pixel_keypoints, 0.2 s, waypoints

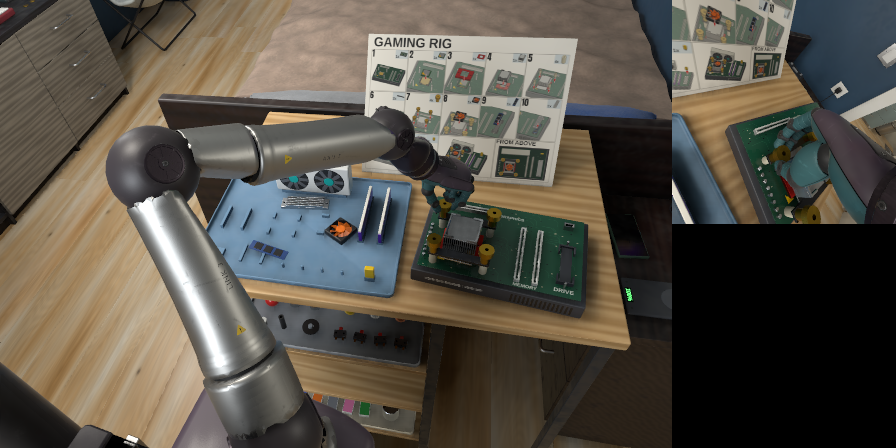R 201 -38 923, 8 67 74, 95 -27 14, 14, tips 11 33 123, 25 60 124, 7 64 125, -10 42 56, -22 41 51. Base. Camera 774, -8 -68 -73

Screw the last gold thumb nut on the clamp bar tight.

R612395499601470500611466498t511534483i496487495m498481491r500500500l500500500
